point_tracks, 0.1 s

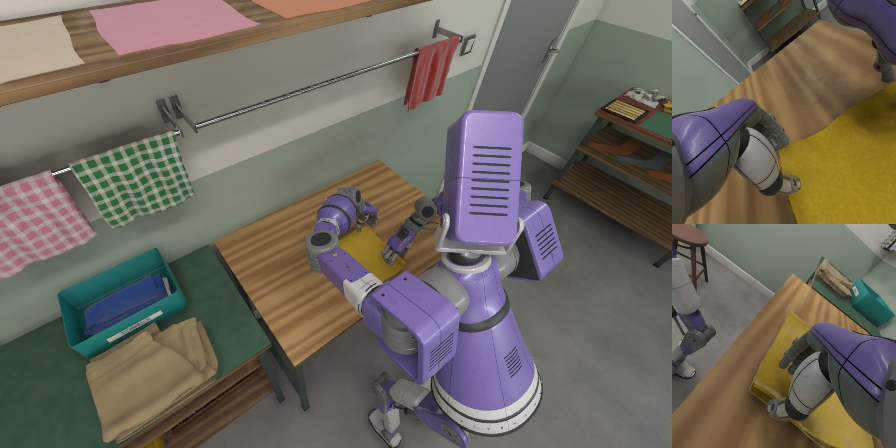R 230 129 1237, -3 67 75, -80 43 -42, 45, tips 15 17 124, 21 77 125, 4 77 125, -12 78 122. L 118 9 1312, -9 69 72, -79 39 -47, 45, tips 14 -17 125, 21 -77 125, 4 -77 126, -13 -77 122. Base. Camera 1052, 2 -66 -75
0: (402.0, 237.2, 1.147)
1: (402.2, 253.4, 1.250)
2: (389.7, 261.5, 1.223)
3: (0.015, 0.017, 0.124)
4: (0.021, 0.077, 0.125)
5: (0.004, 0.077, 0.125)
6: (-0.012, 0.078, 0.122)
10: (369.6, 203.3, 1.226)
11: (358.5, 228.6, 1.297)
12: (370.7, 222.2, 1.327)
13: (0.014, -0.017, 0.125)
14: (0.021, -0.077, 0.125)
15: (0.004, -0.077, 0.126)
16: (-0.013, -0.077, 0.122)
base: (0.000, 0.000, 0.000)

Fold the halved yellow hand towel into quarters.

0: (402.7, 238.5, 1.148)
1: (404.7, 252.9, 1.253)
2: (392.3, 261.8, 1.229)
4: (0.021, 0.076, 0.125)
5: (0.004, 0.076, 0.125)
6: (-0.012, 0.077, 0.122)
10: (368.7, 202.2, 1.217)
11: (358.4, 227.7, 1.289)
12: (370.3, 221.0, 1.319)
13: (0.015, -0.018, 0.125)
14: (0.021, -0.076, 0.125)
15: (0.004, -0.076, 0.126)
16: (-0.013, -0.076, 0.122)
